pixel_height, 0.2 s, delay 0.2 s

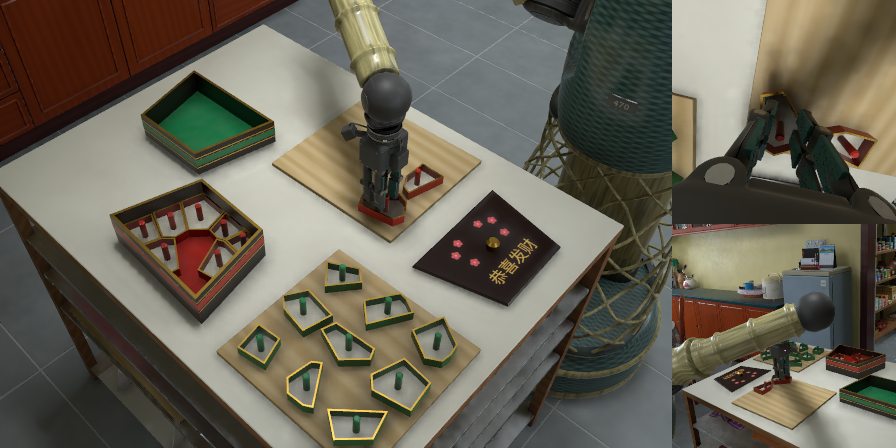R 87 991 983, 0 100 1, 70 -1 72, 28. Base. Camera 1049, 0 74 67, 100 0 0

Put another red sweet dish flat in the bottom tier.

R380190058500500500474 B500500500
